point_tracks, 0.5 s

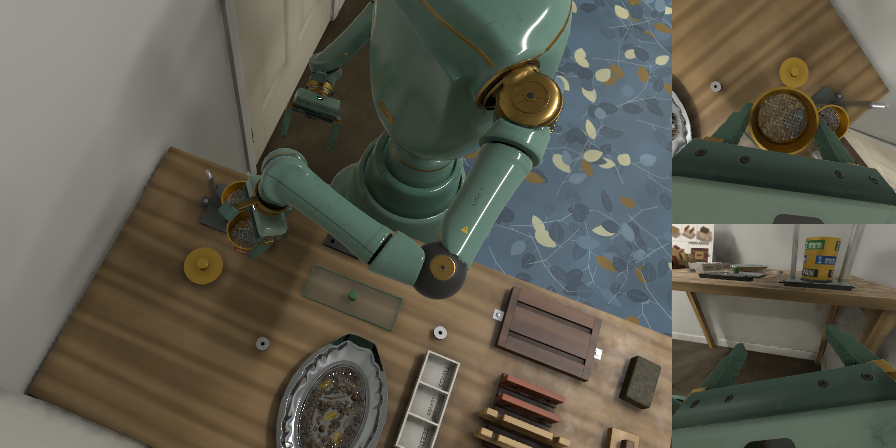R -71 -208 1513, -21 94 -27, -93 -27 -23, 110. L -166 13 1166, -40 44 80, -27 -90 35, 83. Base. Camera 2083, 6 -39 -92
0: (317.0, 96.4, 1.546)
1: (331.0, 147.0, 1.528)
2: (281.6, 131.0, 1.498)
10: (267.9, 200.5, 1.069)
11: (242.5, 206.1, 1.184)
12: (254.3, 254.4, 1.147)
base: (0.000, 0.000, 0.000)

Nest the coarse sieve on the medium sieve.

0: (317.1, 96.3, 1.545)
1: (331.1, 147.0, 1.528)
2: (281.6, 131.0, 1.498)
10: (257.0, 151.6, 1.107)
11: (236.4, 161.1, 1.223)
12: (240.6, 202.9, 1.188)
